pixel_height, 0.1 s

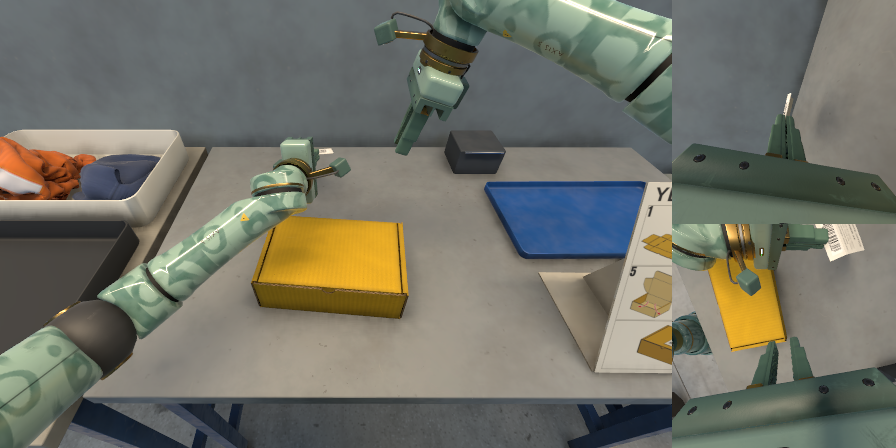R 108 262 437, -26 96 2, 8 0 100, 18. L -47 358 546, 19 28 94, 5 95 -29, 0. Base. Head 0 46. Camera 515, 0 72 70, 100 0 0

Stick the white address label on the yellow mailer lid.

R402141253 L317172156500507500501 B500500500
